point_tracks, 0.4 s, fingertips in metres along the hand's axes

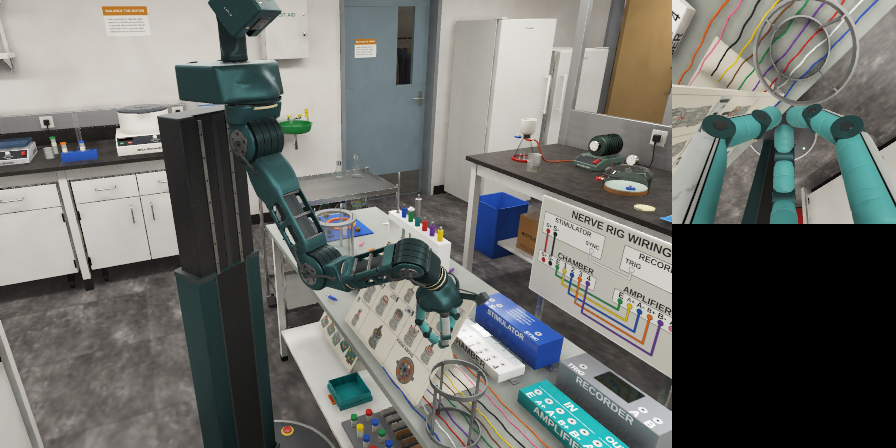R 233 256 1055, 12 91 39, -82 31 -49, 7, tips 0 -12 152, 10 6 152, -10 6 152. Base. Camera 875, -2 -92 -38
0: (437.5, 291.5, 1.008)
1: (443.5, 335.1, 1.061)
2: (435.0, 340.3, 1.048)
3 thumb: (0.000, -0.012, 0.152)
4 index: (0.010, 0.006, 0.152)
5 middle: (-0.010, 0.006, 0.152)
base: (0.000, 0.000, 0.000)

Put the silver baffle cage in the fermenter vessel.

0: (458.3, 304.8, 0.987)
1: (463.6, 348.9, 1.039)
2: (455.2, 354.5, 1.025)
4 index: (0.011, 0.006, 0.152)
5 middle: (-0.011, 0.006, 0.152)
